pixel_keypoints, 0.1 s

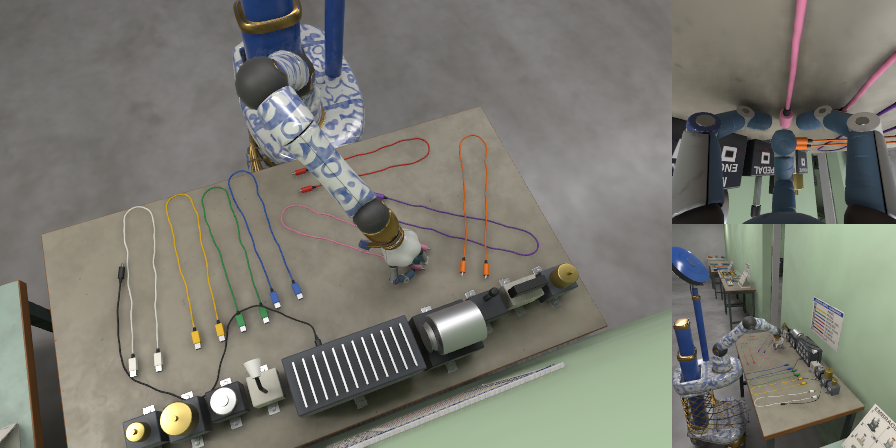R 197 102 1129, 51 48 72, 64 -76 5, 29, tips 0 -23 133, 20 12 133, 18 -10 95. Base. Camera 1086, 2 -40 -92

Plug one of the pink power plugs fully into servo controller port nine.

R560530505575573505586554505t500500500i500500500m500500500
